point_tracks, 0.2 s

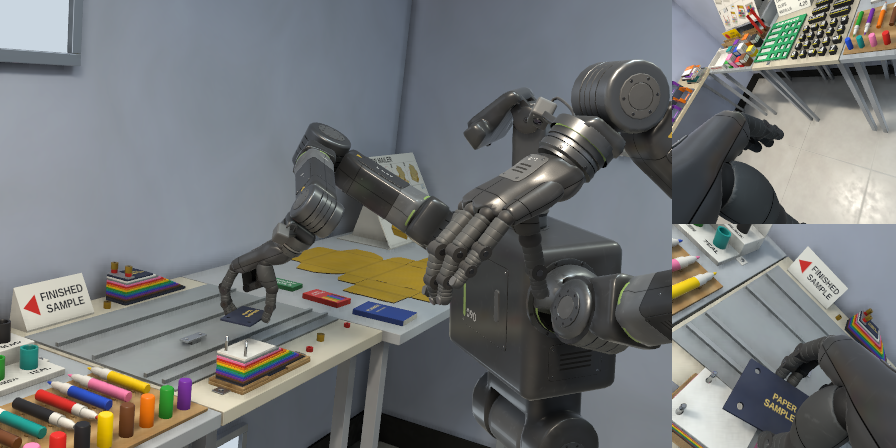R -155 153 1472, -10 98 19, -93 -17 33, 53, tips 15 12 125, 24 81 126, 7 81 125, -10 43 56, -22 42 51. L 149 62 819, -10 98 19, 95 3 32, 96, tips 15 12 123, 21 -106 124, 4 -106 125, -13 -107 122, -28 -104 102. Base. Camera 556, 10 -98 -19
0: (252.9, 244.0, 1.449)
1: (265.9, 314.4, 1.460)
2: (228.6, 306.1, 1.485)
3: (0.015, 0.012, 0.125)
4: (0.024, 0.081, 0.126)
5: (0.007, 0.081, 0.125)
6: (-0.010, 0.043, 0.056)
7: (-0.022, 0.042, 0.051)
10: (503.6, 164.8, 0.796)
11: (538.5, 286.6, 0.838)
12: (433.2, 285.9, 0.801)
13: (0.015, 0.012, 0.123)
14: (0.021, -0.106, 0.124)
15: (0.004, -0.106, 0.125)
16: (-0.013, -0.107, 0.122)
17: (-0.028, -0.104, 0.102)
base: (0.000, 0.000, 0.000)

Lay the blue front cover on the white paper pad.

0: (258.3, 252.0, 1.430)
1: (267.1, 322.9, 1.440)
2: (238.9, 315.2, 1.467)
3: (0.015, 0.026, 0.123)
4: (0.023, 0.075, 0.125)
5: (0.006, 0.074, 0.124)
6: (-0.010, 0.042, 0.056)
7: (-0.021, 0.041, 0.051)
10: (503.7, 165.1, 0.796)
11: (538.4, 286.9, 0.838)
12: (433.1, 286.1, 0.800)
